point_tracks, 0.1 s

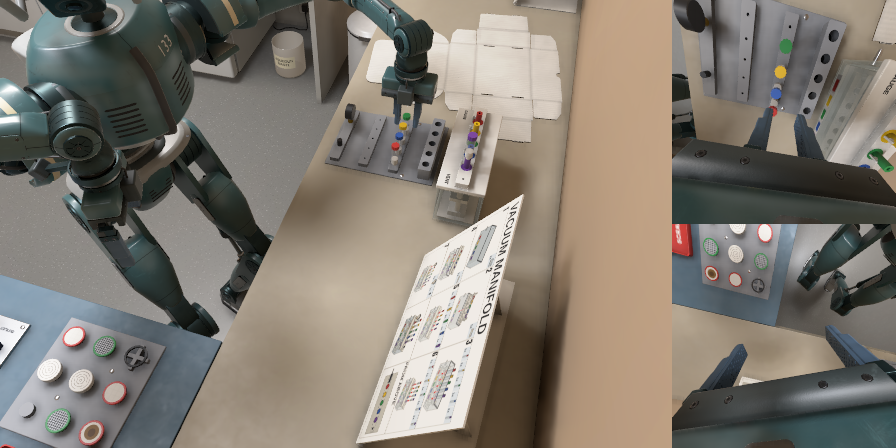R -328 8 876, 3 62 79, -15 -78 61, 110. L 160 -236 1248, 4 61 79, 95 23 -22, 31. Base. Camera 992, -4 -61 -79
0: (100.4, 176.3, 0.781)
1: (124.9, 261.5, 0.836)
2: (131.4, 197.3, 0.916)
10: (409.3, 74.9, 1.153)
11: (416.8, 120.7, 1.243)
12: (394.9, 116.5, 1.254)
base: (0.000, 0.000, 0.000)

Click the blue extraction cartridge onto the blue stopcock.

0: (100.5, 176.3, 0.781)
1: (125.0, 261.6, 0.836)
2: (131.5, 197.4, 0.916)
10: (402.7, 81.3, 1.185)
11: (410.3, 125.5, 1.274)
12: (389.0, 121.4, 1.285)
